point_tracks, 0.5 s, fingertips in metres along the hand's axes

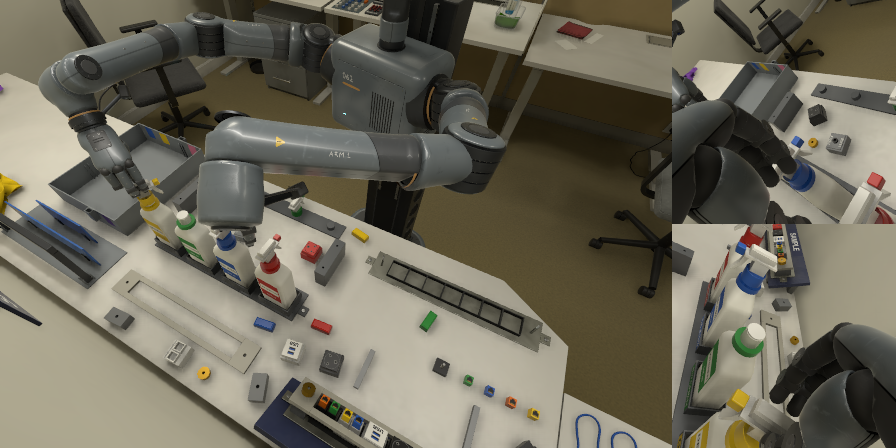R -455 -94 756, 0 60 80, 56 66 -50, 24, tips 16 28 123, 25 68 125, 6 68 125, -13 40 67. L -169 10 595, -1 60 80, 56 67 -49, 36, tips 17 -21 124, 26 -73 125, 6 -73 124, -13 -40 66. Base. Camera 794, 0 -61 -79
0: (107.0, 140.1, 0.660)
1: (133.6, 176.4, 0.767)
2: (138.6, 187.8, 0.746)
3 thumb: (0.016, 0.028, 0.123)
4 index: (0.025, 0.068, 0.125)
5 middle: (0.006, 0.068, 0.125)
6 ring: (-0.013, 0.040, 0.067)
10: (224.7, 181.9, 0.500)
11: (248.1, 239.3, 0.582)
12: (235.1, 218.2, 0.609)
13 thumb: (0.017, -0.021, 0.124)
14 index: (0.026, -0.073, 0.125)
15 middle: (0.006, -0.073, 0.124)
16 ring: (-0.013, -0.040, 0.066)
base: (0.000, 0.000, 0.000)

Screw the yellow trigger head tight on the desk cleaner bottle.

0: (107.6, 141.1, 0.662)
1: (135.4, 180.2, 0.763)
2: (137.5, 185.5, 0.753)
3 thumb: (0.016, 0.035, 0.124)
4 index: (0.024, 0.057, 0.125)
5 middle: (0.006, 0.058, 0.125)
10: (224.8, 182.0, 0.499)
11: (248.3, 239.5, 0.582)
12: (235.1, 218.3, 0.609)
13 thumb: (0.017, -0.020, 0.124)
